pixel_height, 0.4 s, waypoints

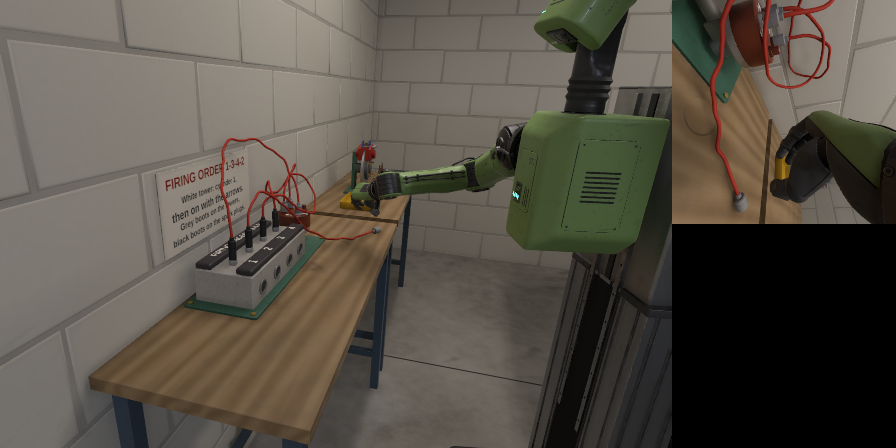R 116 388 1345, 25 70 67, -82 -22 53, 28, tips 15 25 124, 24 68 125, 6 68 125, -10 40 66. Base. Camera 516, 1 32 95, 100 -3 0

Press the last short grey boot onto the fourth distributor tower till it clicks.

R378217072495536515499t500500500i500500500m500500500r500500499 B500500500
